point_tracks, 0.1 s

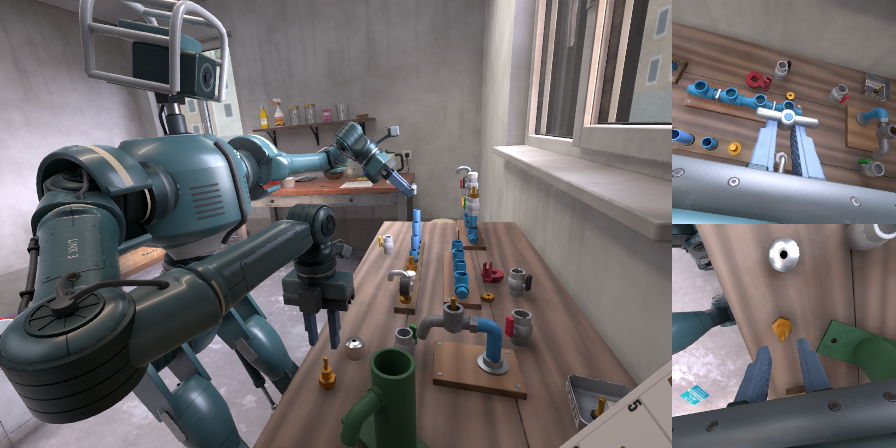R -21 199 538, 9 96 27, 94 1 -35, 30. L 188 -85 797, 74 67 -2, -30 30 -91, 16. Base. Camera 1222, -9 -96 -28
0: (315.8, 274.5, 0.506)
1: (310.1, 335.6, 0.547)
2: (336.5, 339.5, 0.530)
10: (373.4, 159.0, 0.800)
11: (407.3, 191.6, 0.781)
12: (408.4, 188.8, 0.814)
base: (0.000, 0.000, 0.000)

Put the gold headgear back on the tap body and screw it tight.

0: (317.1, 284.5, 0.511)
1: (310.6, 344.3, 0.552)
2: (337.0, 348.2, 0.536)
10: (373.4, 159.0, 0.800)
11: (407.6, 191.0, 0.788)
12: (408.2, 189.4, 0.806)
